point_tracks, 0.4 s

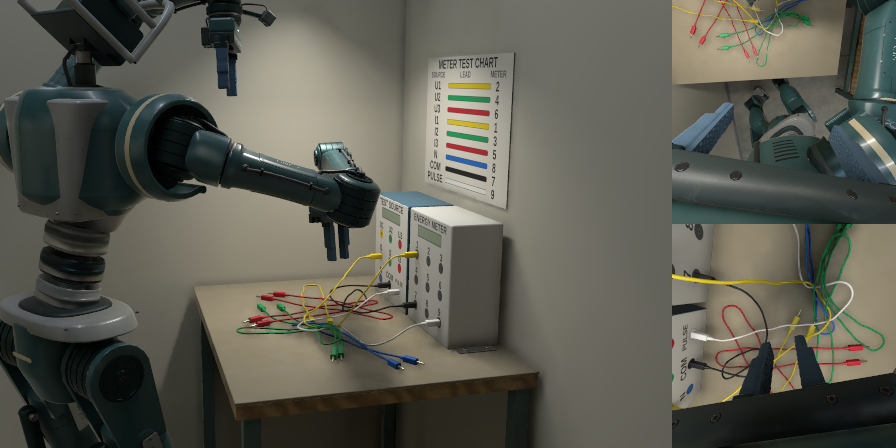R 4 65 1631, 7 99 9, -73 11 -68, 26. L -210 -267 1474, 4 100 5, 1 5 -100, 110. Base. Camera 520, 1 -98 -19
0: (333.1, 197.4, 1.620)
1: (344.6, 251.7, 1.646)
2: (329.2, 254.7, 1.615)
10: (224.1, 22.8, 1.468)
11: (222.2, 80.8, 1.409)
12: (231.1, 89.6, 1.539)
base: (0.000, 0.000, 0.000)

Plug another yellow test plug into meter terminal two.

0: (315.2, 236.3, 1.673)
1: (333.7, 288.8, 1.664)
2: (315.0, 291.3, 1.643)
10: (224.2, 22.9, 1.469)
11: (222.3, 80.8, 1.410)
12: (231.2, 89.7, 1.539)
